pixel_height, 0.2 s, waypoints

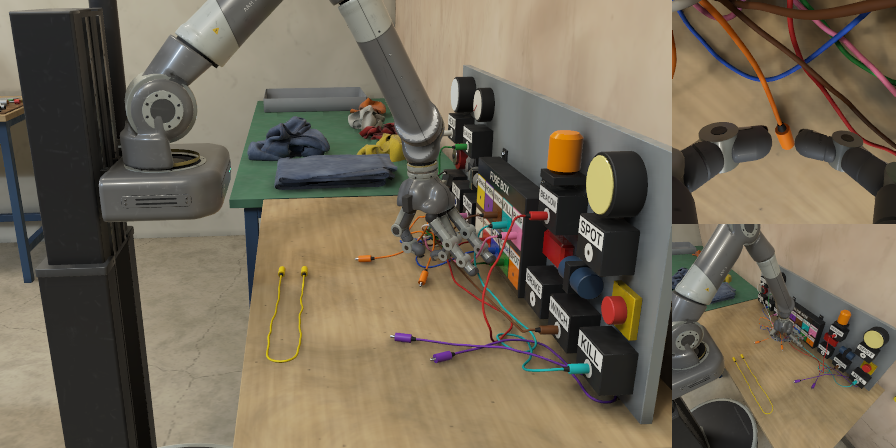R 184 520 1322, 9 99 4, 74 -4 -67, 16, tips 0 -21 158, 30 126 156, 0 18 160, -30 123 158. Base. Camera 573, 0 32 95, 100 1 0

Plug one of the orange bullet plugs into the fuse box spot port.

R426266030504499497501t500500499i500498501m500500500r500503497 B500500500
